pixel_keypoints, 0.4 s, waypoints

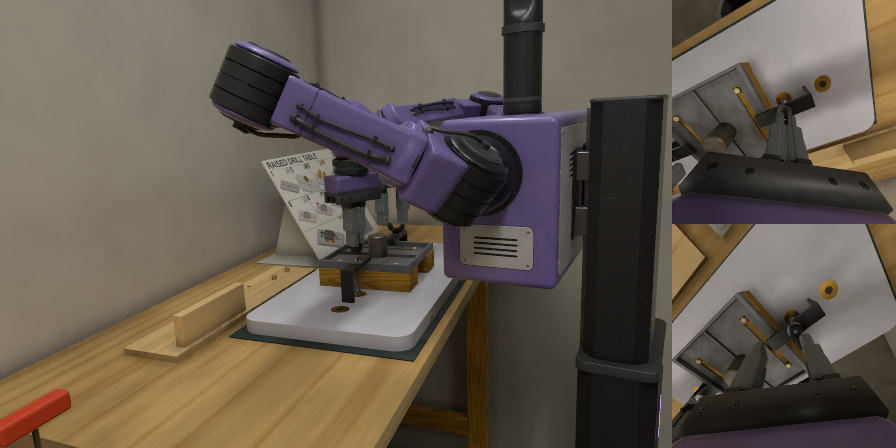R 128 -14 1232, 5 98 20, 79 -16 59, 50. L 36 28 1027, 6 98 19, -84 15 -51, 3. Base. Camera 363, -6 -98 -20

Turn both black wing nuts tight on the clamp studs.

R556417520548500512567491523 L515426501514523502522520500 B500500500
